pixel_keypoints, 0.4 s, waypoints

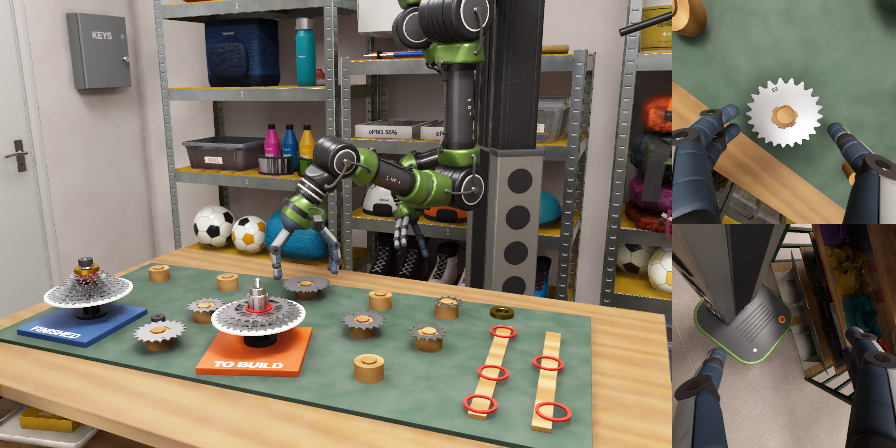R 229 72 1775, 10 93 -34, -59 -22 -78, 126, tips 0 -75 146, 12 74 147, -12 74 147. L -61 91 1214, 3 97 25, -95 10 -29, 98, tips 0 58 145, 12 -57 146, -12 -57 147. Base. Camera 1352, -2 -97 -24

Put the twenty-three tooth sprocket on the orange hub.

R570479500i500500500m500500500 L467500505439590504497578506t500500500i500500500m500500500 B500500500
